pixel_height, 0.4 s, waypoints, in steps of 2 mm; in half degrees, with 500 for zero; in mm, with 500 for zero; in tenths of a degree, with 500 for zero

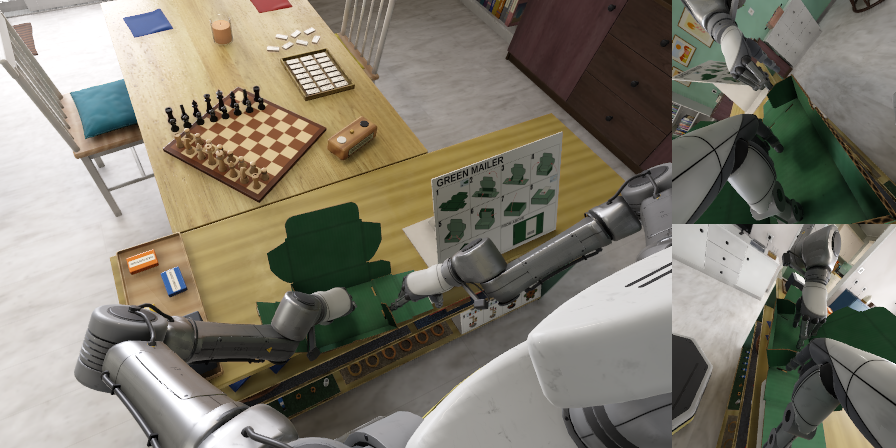R 252 983 449, 3 100 0, -100 3 -2, 72, tips 9 -10 133, 17 109 135, 6 47 81, -11 43 72. L 47 1012 438, -11 96 25, -89 1 -46, 51, tips 11 -4 134, 15 -96 135, 7 -47 79, -11 -43 70. Base. Camera 1779, 5 82 58, 100 -6 0

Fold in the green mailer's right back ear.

R423293395501532500501t501500500i500502499m500500500r500500500 L329315379500500499498t500498500i501501501m500500499r500500500
